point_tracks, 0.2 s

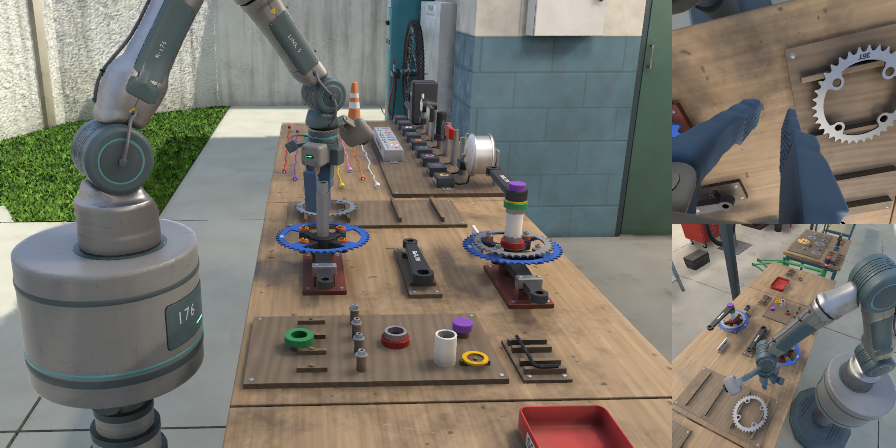R -31 -44 1580, -2 94 35, 44 -30 84, 30. Base. Camera 513, 0 -95 -32
0: (321.9, 151.5, 1.538)
1: (316.1, 206.7, 1.559)
2: (326.3, 200.5, 1.601)
base: (0.000, 0.000, 0.000)

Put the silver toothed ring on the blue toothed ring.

0: (324.3, 150.4, 1.586)
1: (322.2, 204.6, 1.600)
2: (325.5, 198.6, 1.647)
